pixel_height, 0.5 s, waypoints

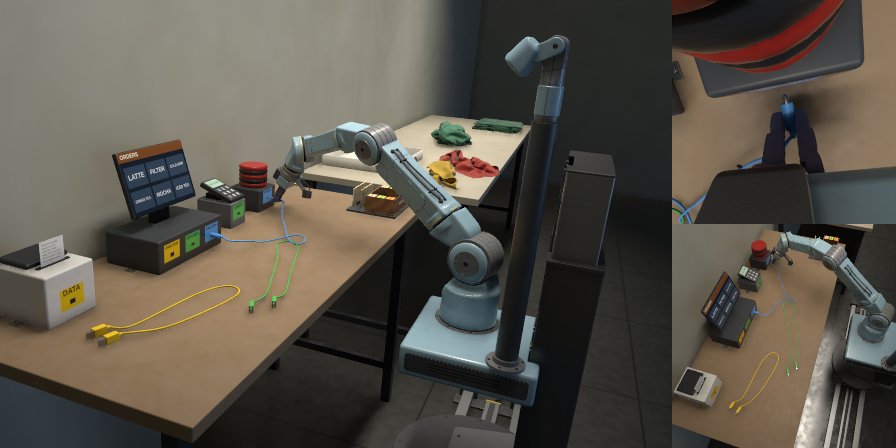R -164 536 1893, -42 89 17, 38 0 93, 11. Base. Camera 583, 2 31 95, 100 -6 0

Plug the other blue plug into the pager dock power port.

R271196047500499500489 B500500500
